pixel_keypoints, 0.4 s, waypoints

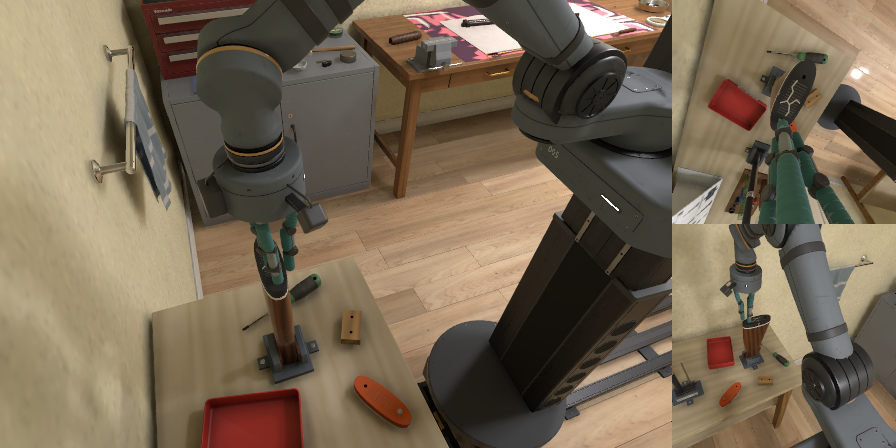R -84 62 596, 2 70 71, 4 -71 70, 17. Base. Camera 777, 0 -70 -71

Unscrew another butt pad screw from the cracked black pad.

R426481526435582523440552522 B500500500
